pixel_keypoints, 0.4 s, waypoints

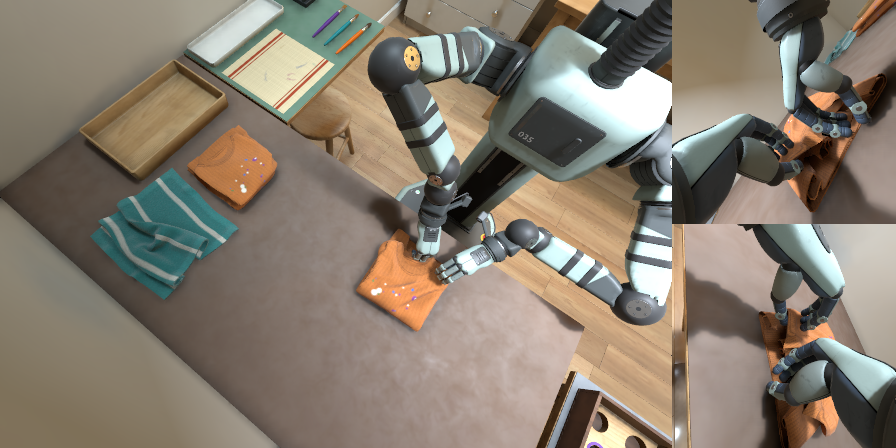R 231 64 876, -7 27 96, -3 96 -27, 10, tips 13 28 104, 18 51 105, 3 51 105, -11 51 102. L 270 120 827, -51 52 68, 72 -17 67, 18, tips 13 -24 104, 18 -54 105, 3 -55 105, -11 -55 102. Base. Camera 1616, 7 -37 -93

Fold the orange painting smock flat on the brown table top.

R600520505584524506584544504t500500500i499502500m500502501r500501501 L645534501611563506601571496t500506500i500494500m500494500r500494500
